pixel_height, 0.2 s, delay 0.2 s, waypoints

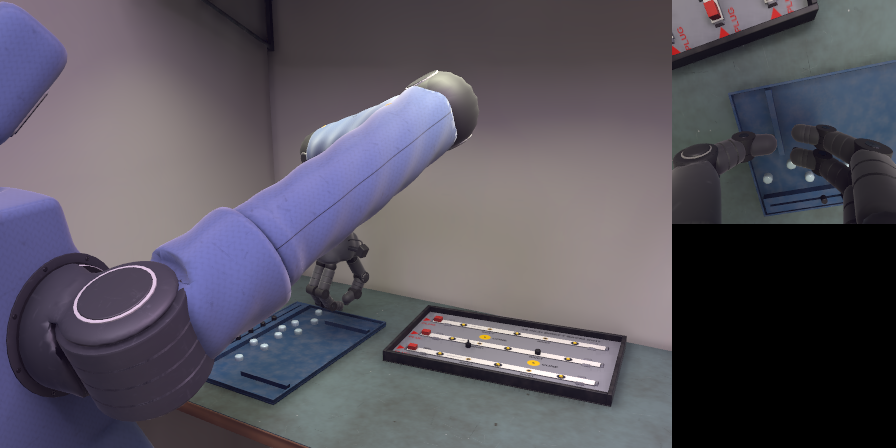R -8 569 1415, 1 100 -1, -75 0 -66, 15, tips 0 -20 159, 15 18 160, -15 18 160. Base. Camera 635, -1 26 97, 100 3 0

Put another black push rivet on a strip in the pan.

R298300067501498501499t500500500i500500500m500500500 B500500500
